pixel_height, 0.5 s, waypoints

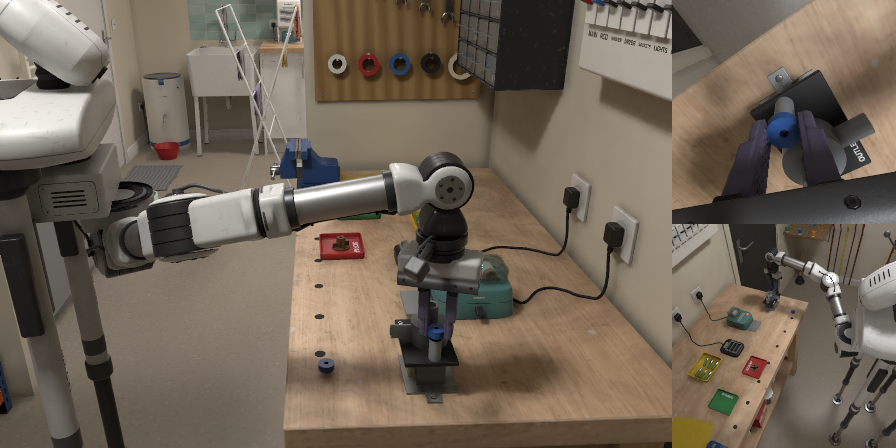R 141 478 759, 0 100 0, -95 0 30, 24. Base. Camera 597, 0 38 92, 100 1 0

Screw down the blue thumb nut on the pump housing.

R436327118500589500515 B500500500
